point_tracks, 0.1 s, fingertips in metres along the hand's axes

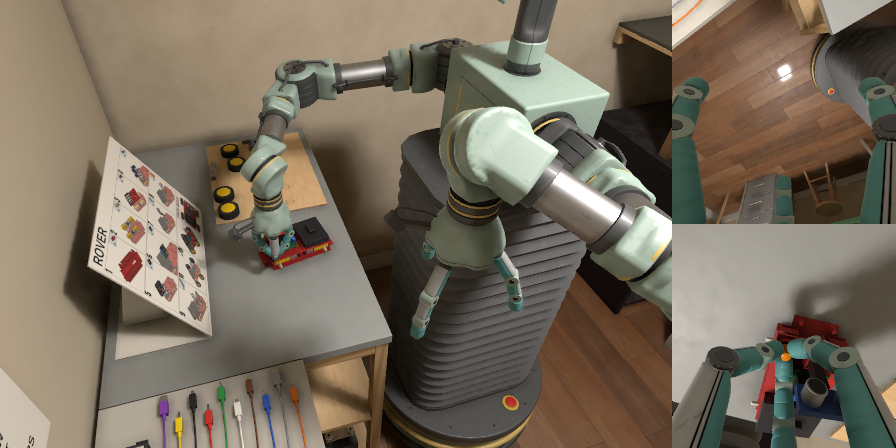R -140 66 1098, 1 74 67, -19 -66 73, 5, tips 0 -9 144, 10 7 145, -9 5 144. L 162 95 655, 2 74 67, -28 -64 72, 142, tips 0 82 147, 71 -41 147, -71 -41 147. Base. Camera 825, -2 -74 -67
0: (269.2, 212.6, 1.017)
1: (275.1, 255.4, 1.089)
2: (274.0, 247.9, 1.107)
3 thumb: (0.000, -0.009, 0.144)
4 index: (0.010, 0.007, 0.145)
5 middle: (-0.009, 0.005, 0.144)
10: (466.4, 227.4, 0.575)
11: (427.4, 251.6, 0.713)
12: (482.1, 338.8, 0.597)
13 thumb: (0.000, 0.082, 0.147)
14 index: (0.071, -0.041, 0.147)
15 middle: (-0.071, -0.041, 0.147)
base: (0.000, 0.000, 0.000)

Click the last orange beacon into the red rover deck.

0: (268.9, 213.2, 1.018)
1: (275.8, 260.0, 1.080)
2: (273.5, 244.3, 1.118)
3 thumb: (0.001, 0.017, 0.126)
4 index: (-0.023, -0.013, 0.116)
5 middle: (0.025, -0.014, 0.115)
10: (464.0, 228.4, 0.575)
11: (425.7, 252.3, 0.713)
12: (480.0, 339.7, 0.597)
